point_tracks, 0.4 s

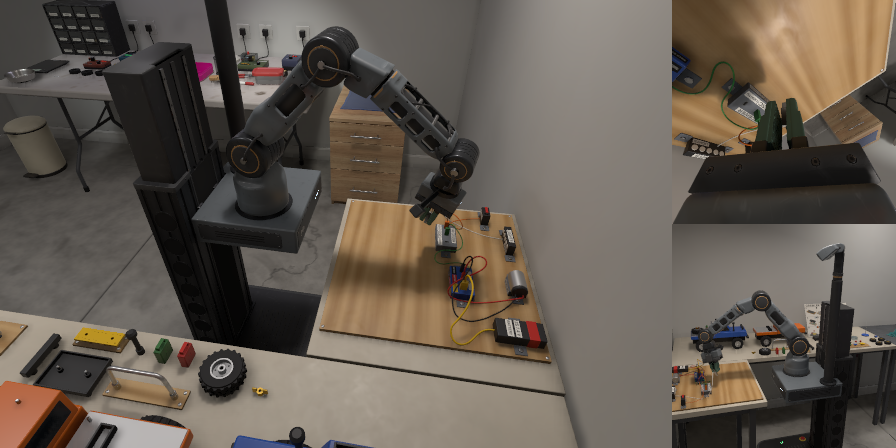R 231 -22 984, -16 60 79, -81 -53 24, 10. Base. Camera 707, -1 -78 -63
0: (446.4, 181.4, 0.890)
1: (433.4, 217.5, 0.980)
2: (422.9, 211.2, 0.988)
base: (0.000, 0.000, 0.000)

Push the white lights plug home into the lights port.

0: (452.6, 194.4, 0.874)
1: (443.7, 223.3, 0.976)
2: (435.8, 220.8, 0.980)
